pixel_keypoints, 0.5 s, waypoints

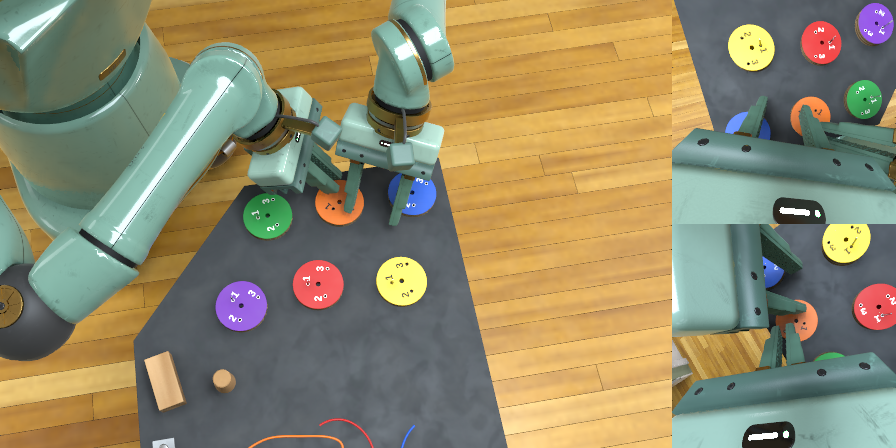R -9 -55 901, 50 40 77, -19 92 -35, 8. L 45 -20 894, -16 76 63, -96 -28 9, 46. Camera 849, 1 -36 -93

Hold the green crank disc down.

R406357470467422473459457472 L536353462481459470535496464
